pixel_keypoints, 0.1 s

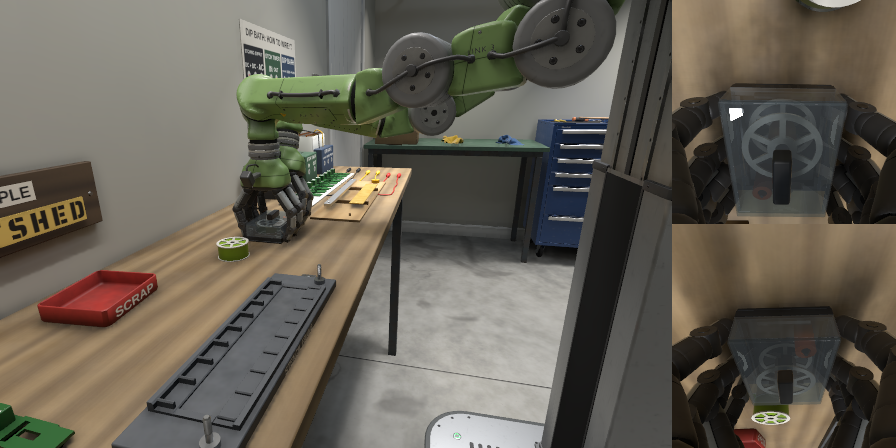R -122 -16 829, -8 100 -2, 97 7 -25, 71, tips 18 -43 147, 18 44 147, -18 44 147, -18 -44 147. L -136 14 786, 1 95 30, -96 -7 25, 71, tips 18 42 147, 18 -45 147, -18 -45 146, -18 43 147. Base. Camera 267, -1 -95 -31

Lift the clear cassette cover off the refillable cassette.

R447405501427486498460490503t500500500i500490499m500490499r500510499 L429422500414506499453511501t500499499i500511499m500511499r500489499 B500500500
